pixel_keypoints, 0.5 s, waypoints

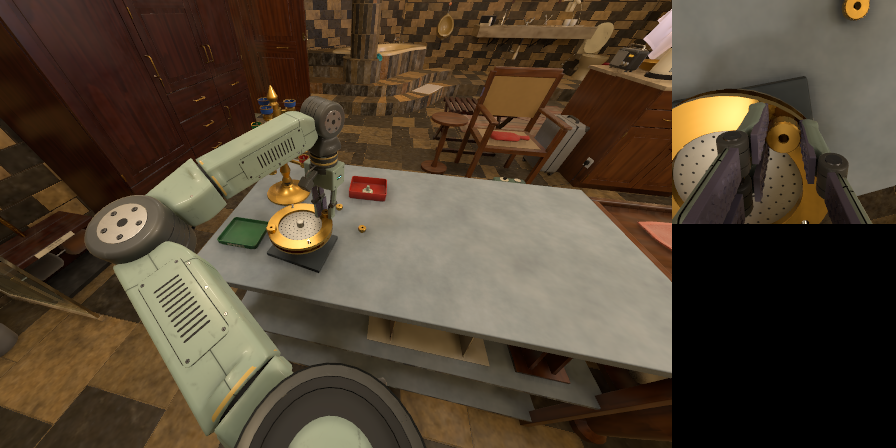R -28 -37 621, 0 72 69, 84 38 -40, 22. Base. Head -3 44. Camera 525, 0 -72 -69

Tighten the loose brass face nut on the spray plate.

R488421499481472503496483497 B500500500 E500500
